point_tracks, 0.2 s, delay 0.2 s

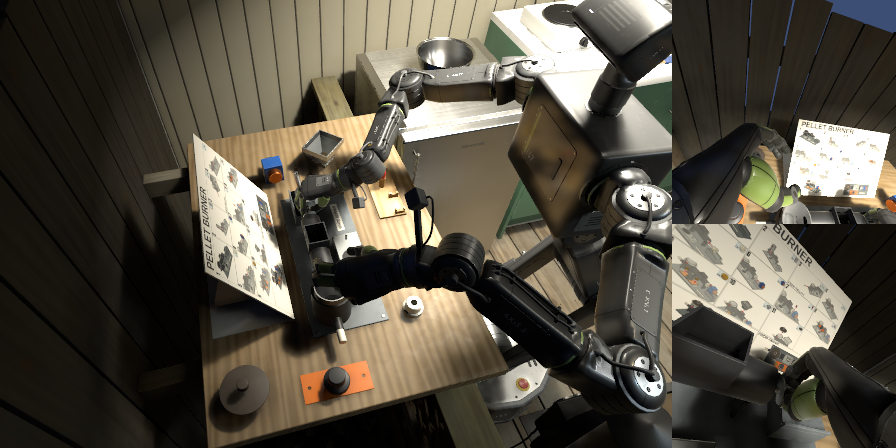R -79 -28 1199, -30 61 73, -95 -20 -22, 0, tips 10 41 123, 24 50 126, 4 49 125, -10 43 56, -22 42 51. L 2 60 770, -37 -10 92, 87 -38 31, 46, tips 15 -16 124, 23 -77 126, 6 -78 125, -10 -40 66, -22 -39 60. Base. Camera 970, 0 -64 -77
0: (317.7, 182.2, 1.112)
1: (309.0, 213.5, 1.202)
2: (301.8, 211.9, 1.197)
3: (0.010, 0.041, 0.123)
4: (0.024, 0.050, 0.126)
5: (0.004, 0.049, 0.125)
6: (-0.010, 0.043, 0.056)
7: (-0.022, 0.042, 0.051)
10: (366.6, 272.0, 0.660)
11: (352.5, 250.2, 0.781)
12: (319.0, 265.9, 0.760)
13: (0.015, -0.016, 0.124)
14: (0.023, -0.077, 0.126)
15: (0.006, -0.078, 0.125)
16: (-0.010, -0.040, 0.066)
17: (-0.022, -0.039, 0.060)
base: (0.000, 0.000, 0.000)

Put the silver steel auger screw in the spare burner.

0: (318.9, 185.4, 1.103)
1: (310.1, 216.6, 1.193)
2: (302.8, 215.1, 1.189)
3: (0.013, 0.064, 0.113)
4: (0.021, 0.040, 0.122)
5: (0.005, 0.039, 0.119)
7: (-0.022, 0.042, 0.050)
10: (366.7, 272.1, 0.660)
11: (352.7, 250.2, 0.781)
12: (319.0, 266.0, 0.760)
16: (-0.010, -0.040, 0.065)
17: (-0.022, -0.039, 0.059)
